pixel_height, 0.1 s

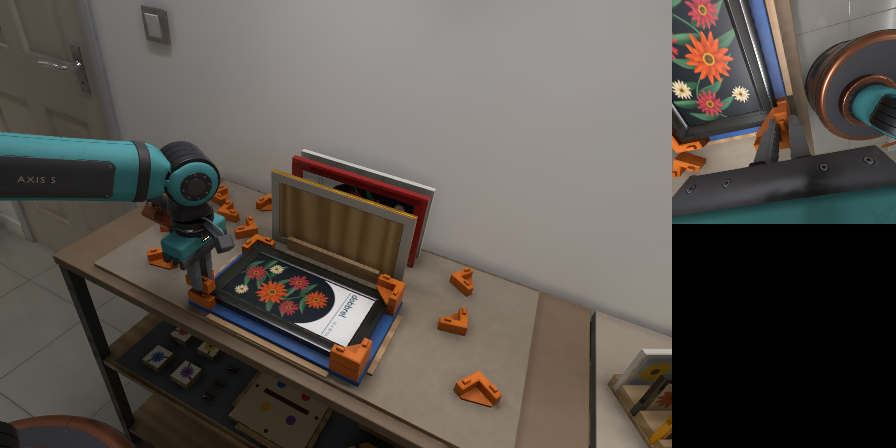R -209 558 588, 0 100 0, -46 0 -89, 14. Camera 645, 4 57 82, 100 -8 0

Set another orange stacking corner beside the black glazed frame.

R201280083500500501486
